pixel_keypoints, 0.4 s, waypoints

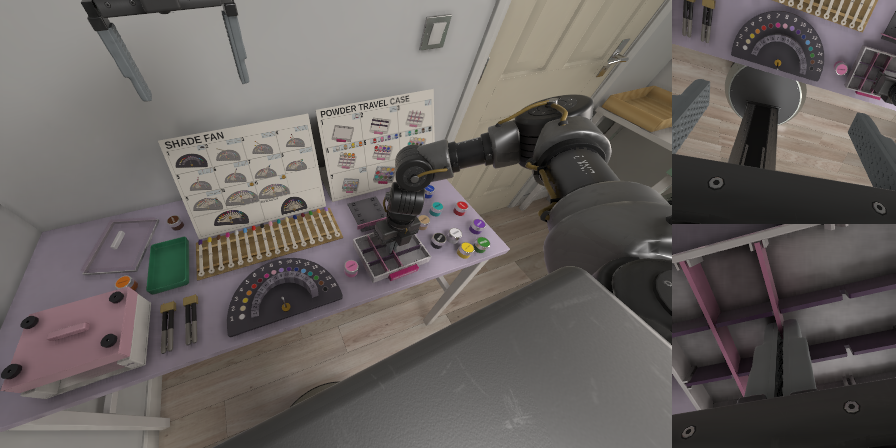R 163 70 767, 0 62 78, 93 -29 22, 2. L -181 -184 333, 0 62 78, 91 -32 25, 110. Base. Camera 676, 0 -62 -78

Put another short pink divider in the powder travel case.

R561496501548538499559531503 B500500500
